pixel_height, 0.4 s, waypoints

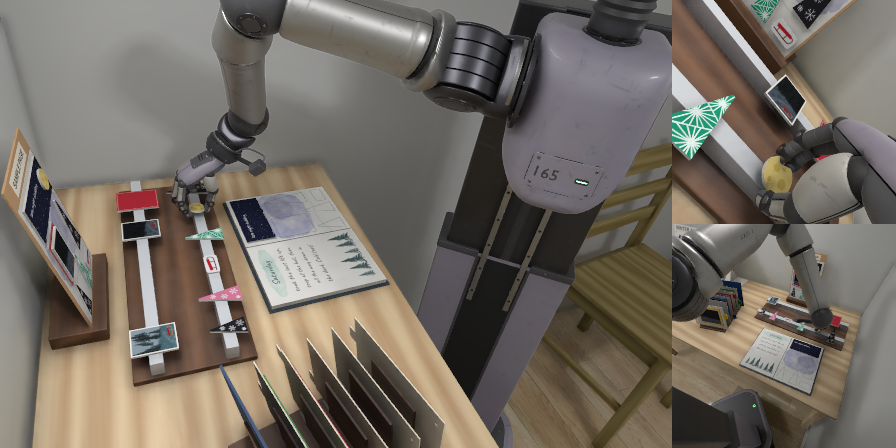R -195 582 767, 0 100 0, -94 0 -34, 18, tips 12 24 105, 19 55 105, 5 54 105, -8 36 47. Base. Camera 623, 7 61 79, 99 -11 0

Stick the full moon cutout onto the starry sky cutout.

R196200060500500500499t500501500i500499500m500499500r500500500
